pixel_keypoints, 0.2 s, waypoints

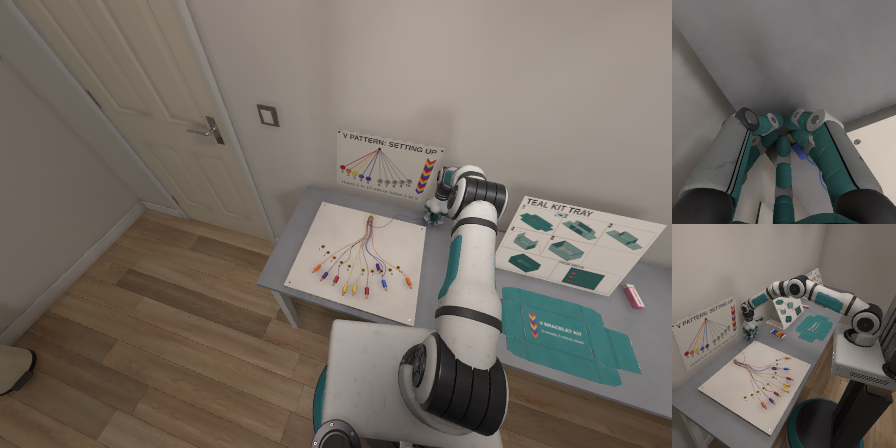R 445 -22 1109, 8 62 78, -99 -6 15, 17, tips 0 -16 146, 14 -5 146, 11 13 147, -10 13 147, -15 -5 147. Base. Camera 1704, 0 -58 -81

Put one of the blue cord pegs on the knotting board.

R602464499599492500594491498t500500500i500500500m497500500r502501500l500500500
